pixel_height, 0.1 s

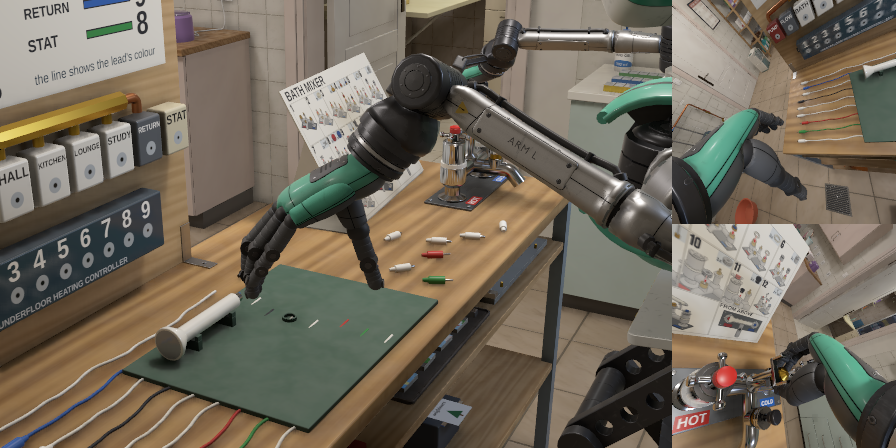R 282 488 1866, 10 98 18, -50 -10 86, 18, tips 15 30 124, 24 62 125, 6 65 125, -10 41 58, -21 41 52. L -22 375 814, -1 100 0, 100 1 -1, 96, tips 15 12 123, 21 -106 124, 4 -106 125, -13 -107 122, -28 -104 102. Base. Camera 648, 0 36 93, 100 0 0

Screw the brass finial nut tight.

R470116162500500500485t501511497i499495499m500494498r499501499l500500500 L315277273 B500500500
